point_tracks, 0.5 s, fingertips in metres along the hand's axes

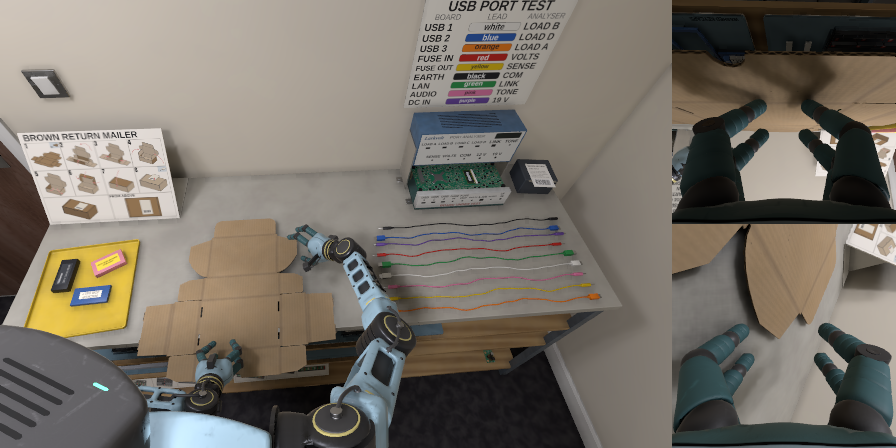R -108 63 1128, -66 -7 75, -43 -78 -46, 70, tips 19 -43 131, 19 43 131, -19 43 131, -19 -43 131. L -298 334 953, -9 -23 97, -100 6 -8, 34, tips 19 25 131, 19 -25 131, -19 -25 131, -19 25 131. Base. Camera 1849, 3 -60 -80
0: (325.2, 247.9, 1.039)
1: (307.2, 253.9, 1.149)
2: (293.6, 232.2, 1.108)
3 thumb: (0.019, -0.043, 0.131)
4 index: (0.019, 0.043, 0.131)
5 middle: (-0.019, 0.043, 0.131)
6 ring: (-0.019, -0.043, 0.131)
10: (211.3, 379.0, 0.837)
11: (211.9, 350.5, 0.951)
12: (232.8, 348.7, 0.955)
13 thumb: (0.019, 0.025, 0.131)
14 index: (0.019, -0.025, 0.131)
15 middle: (-0.019, -0.025, 0.131)
16 ring: (-0.019, 0.025, 0.131)
base: (0.000, 0.000, 0.000)

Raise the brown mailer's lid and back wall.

0: (317.0, 251.3, 1.048)
1: (296.4, 252.5, 1.154)
2: (285.0, 231.4, 1.103)
10: (212.1, 379.7, 0.842)
11: (212.5, 351.4, 0.956)
12: (233.3, 349.6, 0.960)
